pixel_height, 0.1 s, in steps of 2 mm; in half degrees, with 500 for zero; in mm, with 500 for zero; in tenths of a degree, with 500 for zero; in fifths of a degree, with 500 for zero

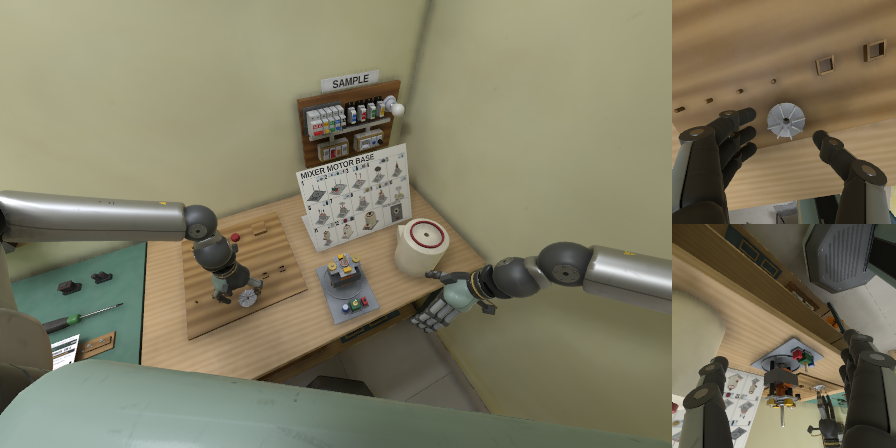R 244 622 243, -44 88 17, -36 -1 -93, 126, tips 0 -76 145, 23 74 147, 0 74 147, -23 74 146. L -281 683 285, -3 100 1, 100 3 8, 65, tips 0 43 145, 23 -40 147, 0 -40 146, -23 -40 146. Base. Head 7 51. Camera 1570, 0 78 63, 100 0 0

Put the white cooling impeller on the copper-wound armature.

R425297474t500500500i500500500m500501500r500499500 L242292442500500500501t500500500i500500500m500500500r500500500 B500500500
